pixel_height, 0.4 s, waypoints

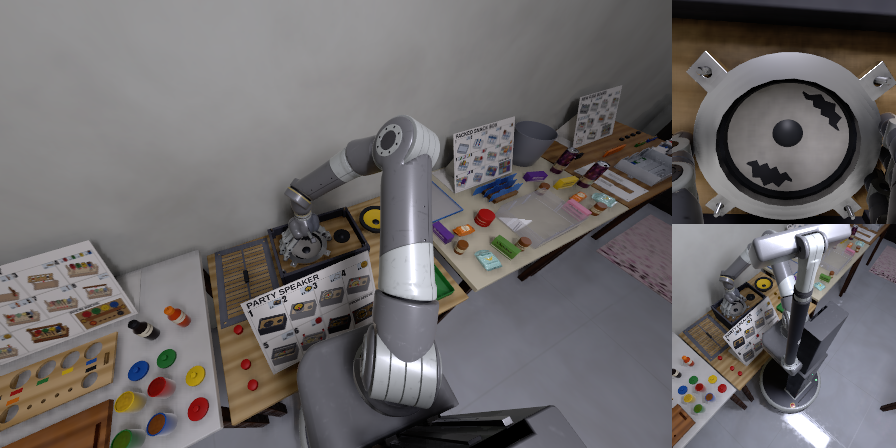R -120 809 568, -2 100 -1, -93 -2 -38, 152, tips 0 -97 173, 30 96 175, 0 103 170, -30 96 176. Base. Camera 940, 0 77 64, 100 0 0

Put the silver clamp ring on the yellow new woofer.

R306243133500500500500t500516507i500489504m500491504r500488505 B500500500
